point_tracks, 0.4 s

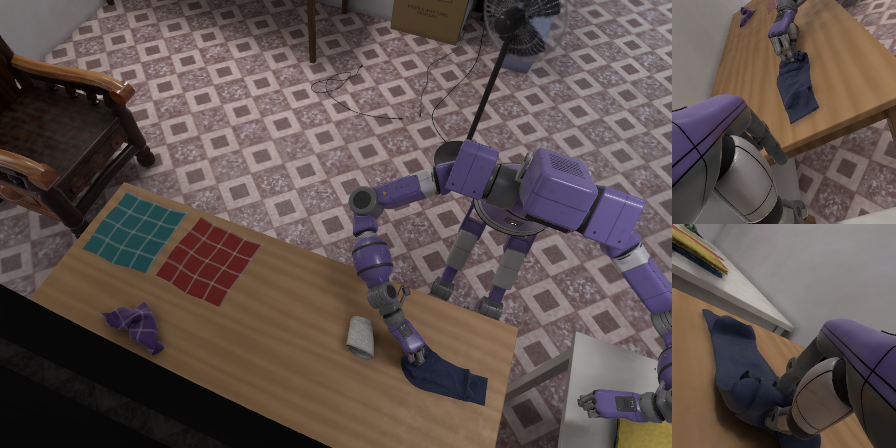R 243 400 1342, 23 79 56, 48 41 -78, 5, tips 15 32 126, 24 52 126, 6 53 126, -10 41 59. L 659 466 1146, -1 52 85, 98 16 -8, 24, tips 15 -19 124, 15 -74 125, 7 -43 74, -10 -40 66. Base. Camera 2184, 1 -52 -86
0: (410.6, 329.8, 1.274)
1: (413.6, 353.6, 1.351)
2: (418.8, 359.0, 1.332)
3: (0.015, 0.032, 0.126)
4: (0.024, 0.052, 0.126)
5: (0.006, 0.053, 0.126)
6: (-0.010, 0.041, 0.059)
10: (618.3, 396.0, 1.043)
11: (601.2, 406.6, 1.144)
12: (583.4, 403.4, 1.147)
13: (0.015, -0.019, 0.124)
14: (0.015, -0.074, 0.125)
15: (0.007, -0.043, 0.074)
16: (-0.010, -0.040, 0.066)
base: (0.000, 0.000, 0.000)

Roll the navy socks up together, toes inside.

0: (418.3, 336.3, 1.238)
1: (415.7, 353.6, 1.331)
2: (420.3, 358.7, 1.319)
3: (0.016, 0.049, 0.121)
4: (0.022, 0.043, 0.123)
5: (0.005, 0.045, 0.122)
6: (-0.010, 0.041, 0.057)
10: (618.3, 396.0, 1.043)
11: (601.2, 406.6, 1.144)
12: (583.5, 403.4, 1.147)
